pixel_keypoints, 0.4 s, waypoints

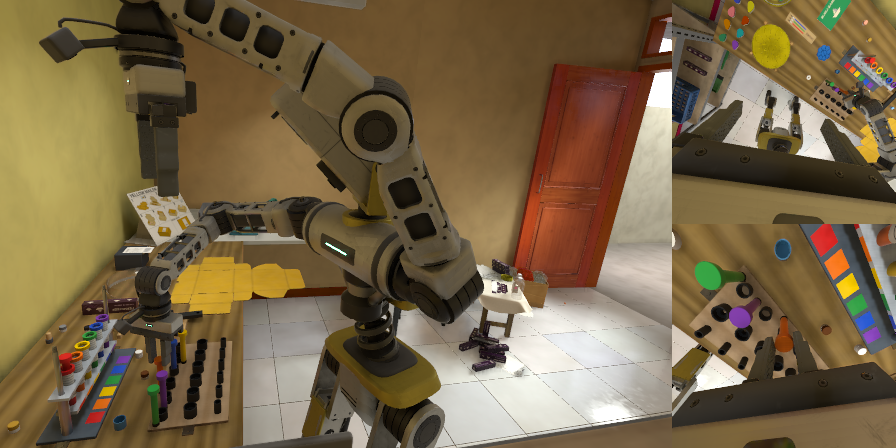R -433 329 916, -7 96 28, -97 -13 19, 26. L -217 -58 455, -7 96 27, -56 -26 79, 110. Base. Camera 693, 7 -96 -27

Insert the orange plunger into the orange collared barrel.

R320626496329693497317689494 B500500500
